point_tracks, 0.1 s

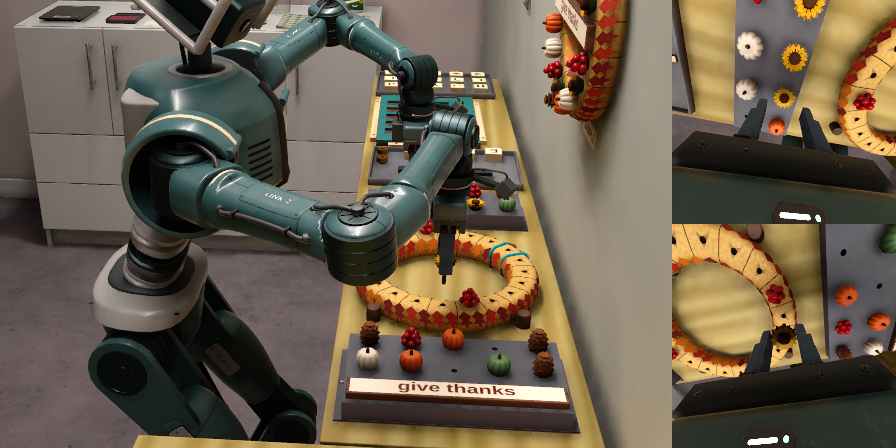R 170 57 1404, 0 91 42, -8 42 -90, 33. L 153 -93 1772, 0 90 43, -7 43 -90, 46. Base. Camera 769, 0 -90 -43
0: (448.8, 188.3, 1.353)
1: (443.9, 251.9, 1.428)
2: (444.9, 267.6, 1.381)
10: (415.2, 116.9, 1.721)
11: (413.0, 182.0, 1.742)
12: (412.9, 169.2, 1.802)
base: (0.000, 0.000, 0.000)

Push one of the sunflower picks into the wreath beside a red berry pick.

0: (448.7, 201.1, 1.362)
1: (444.0, 268.4, 1.422)
2: (444.4, 274.7, 1.403)
10: (415.2, 125.3, 1.727)
11: (413.1, 190.0, 1.749)
12: (413.0, 177.0, 1.808)
